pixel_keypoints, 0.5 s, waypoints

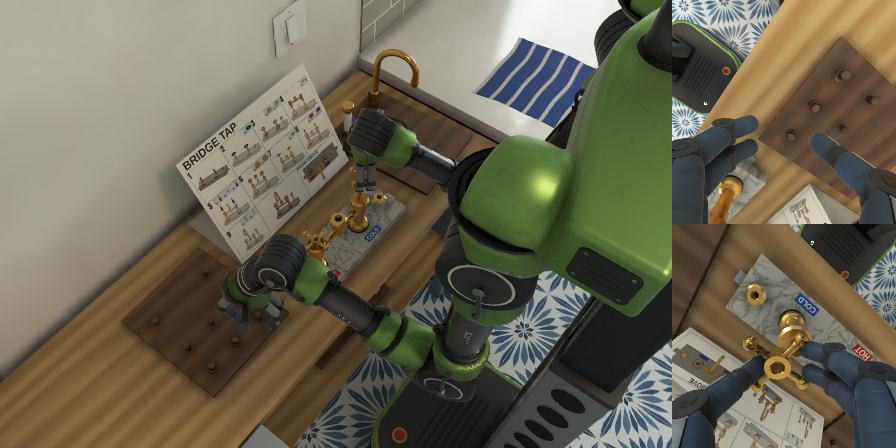R 59 -107 1354, 0 55 84, 10 83 -54, 28, tips 0 -23 145, 12 22 146, -12 23 146. L -163 185 1192, 0 56 83, -100 -7 5, 46, tips 0 32 145, 12 -31 147, -12 -30 146. Base. Camera 1262, 0 -56 -83

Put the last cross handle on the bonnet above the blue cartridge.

R525390499523434495524451501t500510497i500492498m500491497 L410595500400635500436639500t500500500i500500500m500499500
